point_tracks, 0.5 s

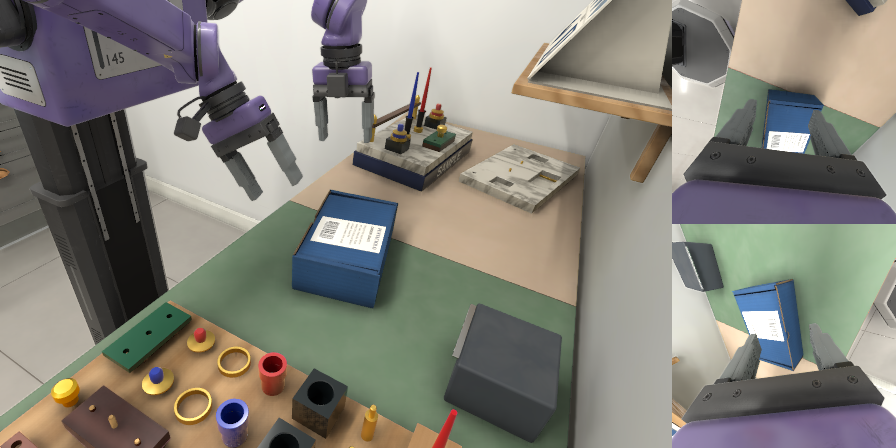R -98 -64 634, 44 81 38, -86 26 44, 69. L 17 -169 754, 6 84 53, 97 9 -24, 74. Base. Camera 466, 8 -82 -57
0: (231.1, 111.6, 0.588)
1: (295.6, 173.0, 0.614)
2: (250.6, 190.4, 0.653)
10: (341.1, 64.5, 0.690)
11: (369.2, 133.3, 0.742)
12: (320.0, 131.5, 0.765)
base: (0.000, 0.000, 0.000)

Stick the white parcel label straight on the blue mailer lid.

0: (231.7, 92.7, 0.555)
1: (293.4, 165.6, 0.593)
2: (236.5, 176.4, 0.630)
10: (339.4, 54.6, 0.699)
11: (368.8, 123.3, 0.751)
12: (317.1, 121.6, 0.775)
